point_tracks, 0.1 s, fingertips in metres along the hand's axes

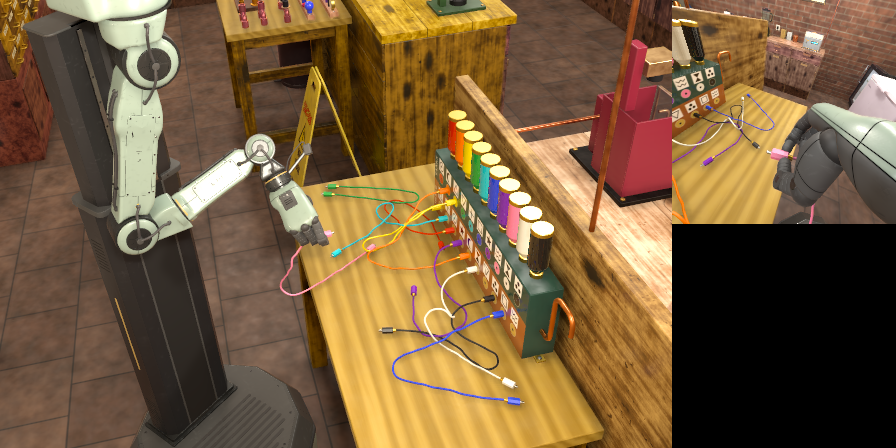R -31 36 1761, 43 64 63, 25 59 -77, 1, tips 21 41 128, 24 68 131, 8 54 76, -14 52 67. Base. Camera 1331, -6 -79 -61
0: (299.0, 205.2, 1.685)
1: (321.1, 235.2, 1.769)
2: (323.1, 240.4, 1.753)
3 thumb: (0.021, 0.041, 0.128)
4 index: (0.024, 0.068, 0.131)
5 middle: (0.008, 0.054, 0.076)
6 ring: (-0.014, 0.052, 0.067)
base: (0.000, 0.000, 0.000)

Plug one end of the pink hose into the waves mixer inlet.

0: (302.9, 214.8, 1.664)
1: (325.8, 247.4, 1.740)
2: (326.4, 252.7, 1.725)
3 thumb: (0.025, 0.062, 0.117)
4 index: (0.029, 0.048, 0.118)
5 middle: (0.008, 0.055, 0.075)
